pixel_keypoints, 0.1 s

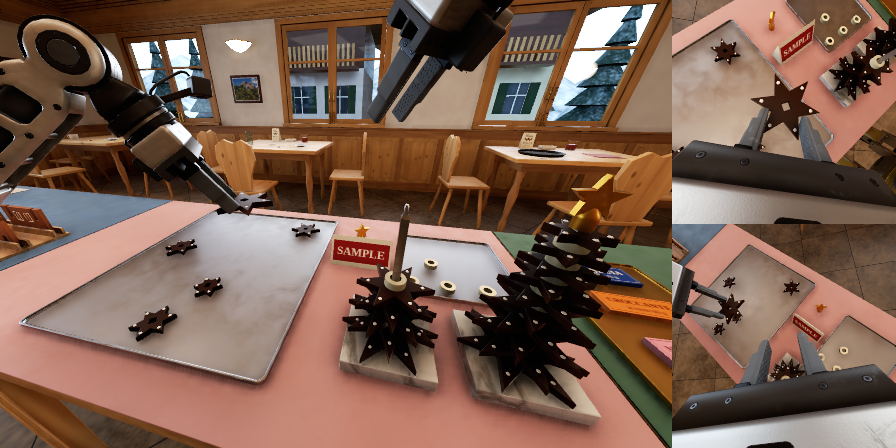R 70 -145 284, -39 47 79, 78 -28 55, 38. L -175 -41 362, 49 64 59, 43 41 -80, 43. Base. Camera 1132, 0 -89 -45

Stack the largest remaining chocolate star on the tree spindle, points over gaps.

R628134646540296596565299592 L329348416406463449401447431 B500500500
